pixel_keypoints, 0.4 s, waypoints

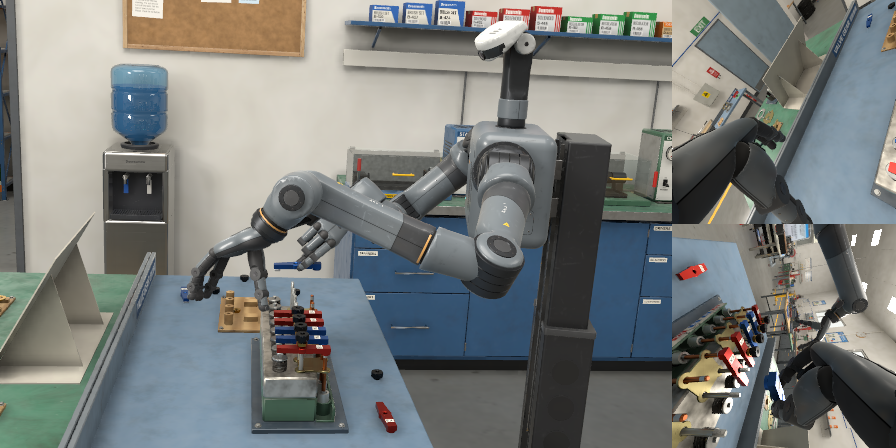R -73 81 1712, -75 66 4, -4 2 -100, 7, tips 16 30 124, 25 61 125, 6 45 64, -14 43 57. L -178 128 1382, -12 99 8, 92 14 -36, 96, tips 17 13 122, 29 -106 123, 6 -107 125, -18 -107 121. Base. Camera 719, 5 -97 -23

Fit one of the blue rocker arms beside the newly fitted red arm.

R505532504464586501463587505t502504499i499496499m500500501r500499501 L405505500 B500500500
